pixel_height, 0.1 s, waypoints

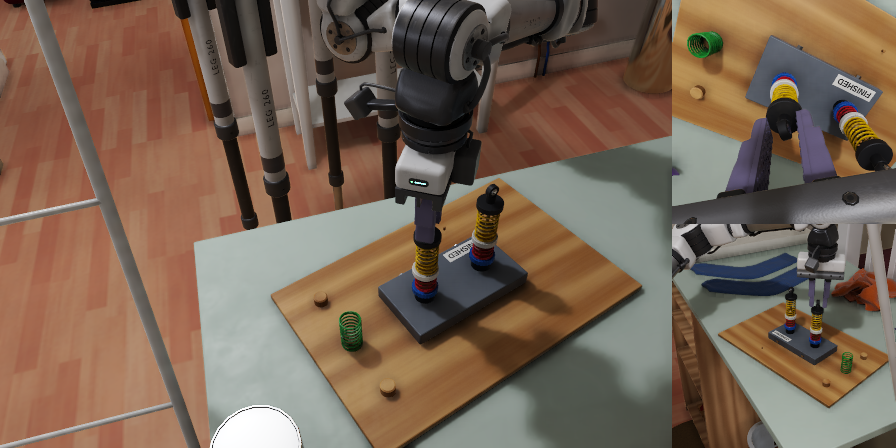R 70 458 452, 0 100 0, 35 0 94, 22. Base. Camera 624, -5 71 71, 100 8 0

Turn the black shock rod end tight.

R428219169500498500500 B500500500
